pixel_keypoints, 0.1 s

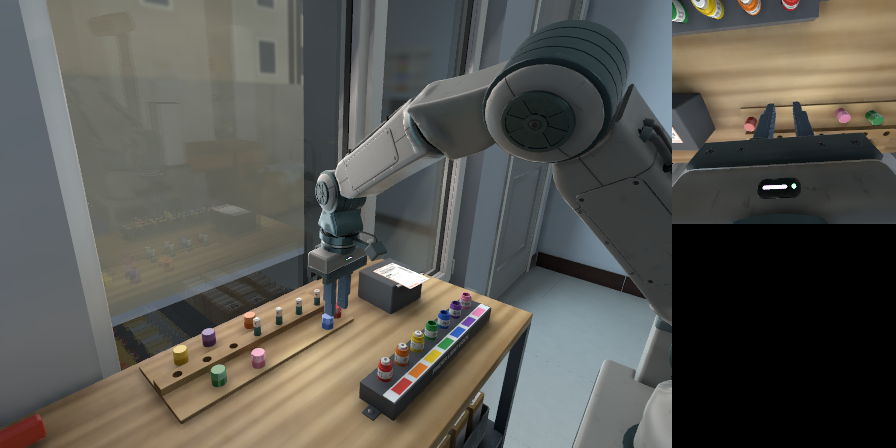R 1 152 707, -4 93 35, -67 24 -70, 25. Base. Camera 485, 2 -94 -33

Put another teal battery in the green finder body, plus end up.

R471527515479607513461621513 B500500500
